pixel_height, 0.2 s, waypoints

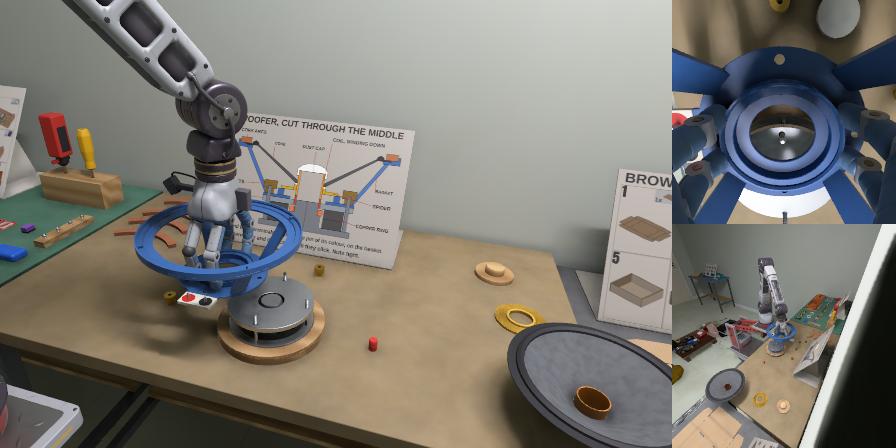R -170 377 599, -1 100 0, 26 0 96, 78, tips 20 -48 146, 18 46 147, -18 49 146, -18 -52 146. Base. Camera 488, 2 45 89, 100 -5 0

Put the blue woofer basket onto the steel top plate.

R252266113499500499485t499537492i501446482m501444482r501558484 B500500500
